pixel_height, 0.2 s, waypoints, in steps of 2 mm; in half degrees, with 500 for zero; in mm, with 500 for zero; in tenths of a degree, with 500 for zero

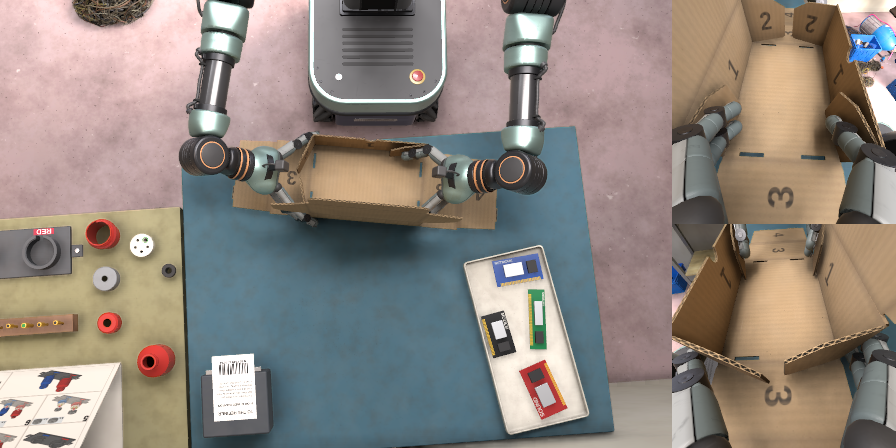R -47 1275 280, 80 60 -6, -8 0 -100, 126, tips 0 -91 136, 12 83 142, -12 75 145. L 135 1259 271, -76 64 6, 8 0 100, 94, tips 0 56 146, 12 -54 147, -12 -56 146. Base. Camera 2161, 0 99 15, 100 0 0

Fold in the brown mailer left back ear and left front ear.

R313181442500501500500t500508504i500498501m500493503 L412183451500500500502t500501500i500499500m500499500 B500500500
